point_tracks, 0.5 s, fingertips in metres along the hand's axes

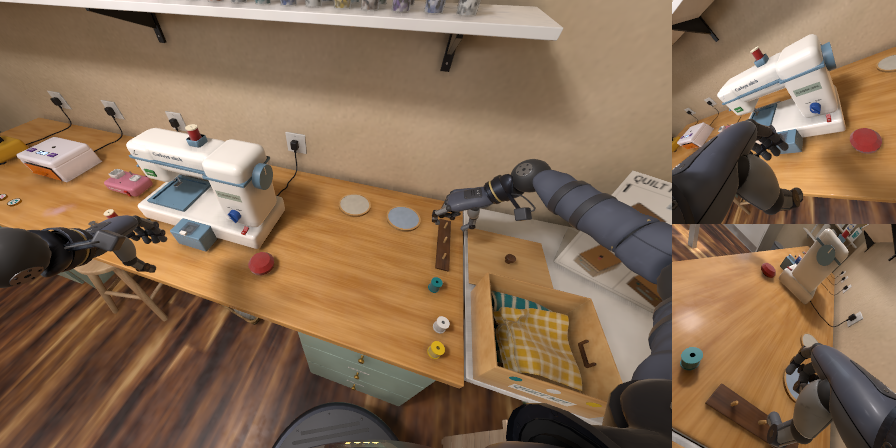R 324 6 716, -2 64 77, -96 -22 16, 37, tips 16 11 116, 15 82 116, 6 43 74, -10 40 66, -21 39 60. L -381 59 528, 12 55 83, 13 82 -56, 54, tips 15 -12 125, 21 -81 125, 4 -81 125, -13 -82 122, -28 -84 109. Base. Head -8 48. Camera 657, 0 -67 -74
0: (466.5, 194.5, 0.623)
1: (459.2, 227.1, 0.711)
2: (438.6, 222.8, 0.720)
3 thumb: (0.016, 0.011, 0.116)
4 index: (0.015, 0.082, 0.116)
5 middle: (0.006, 0.043, 0.074)
6 ring: (-0.010, 0.040, 0.066)
7 little: (-0.021, 0.039, 0.060)
10: (103.2, 219.2, 0.428)
11: (148.5, 267.3, 0.507)
12: (158.1, 236.1, 0.549)
13 thumb: (0.015, -0.012, 0.125)
14 index: (0.021, -0.081, 0.125)
15 middle: (0.004, -0.081, 0.125)
16 ring: (-0.013, -0.082, 0.122)
17 little: (-0.028, -0.084, 0.109)
base: (0.000, 0.000, 0.000)
head: (-0.139, 0.836)

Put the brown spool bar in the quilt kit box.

0: (462.9, 206.0, 0.695)
1: (456.3, 235.5, 0.780)
2: (440.3, 231.6, 0.790)
3 thumb: (0.015, 0.020, 0.111)
4 index: (0.016, 0.073, 0.110)
5 middle: (0.006, 0.044, 0.074)
6 ring: (-0.010, 0.041, 0.065)
7 little: (-0.021, 0.039, 0.059)
10: (103.2, 219.0, 0.429)
11: (148.5, 267.2, 0.507)
12: (158.1, 236.0, 0.549)
13 thumb: (0.015, -0.012, 0.124)
14 index: (0.021, -0.082, 0.125)
15 middle: (0.004, -0.082, 0.125)
